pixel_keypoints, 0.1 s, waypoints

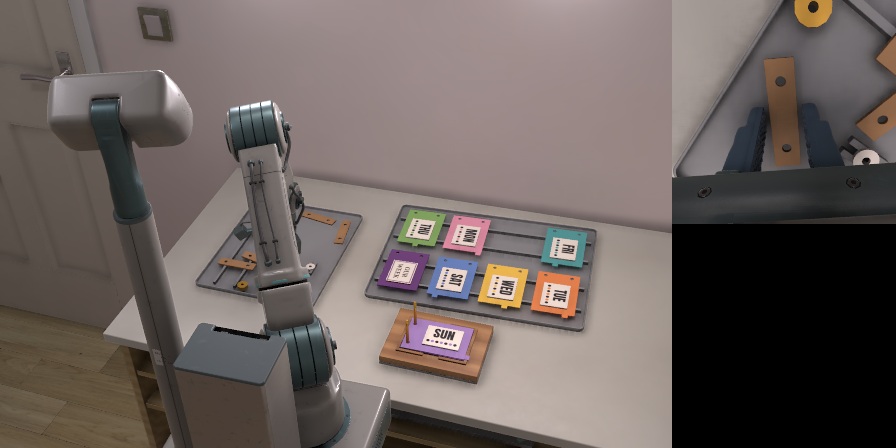R -130 129 1977, -7 83 55, -35 -53 77, 29. Base. Camera 1285, -6 -80 -59

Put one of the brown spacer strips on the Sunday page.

R443519501444593503440578499 B500500500
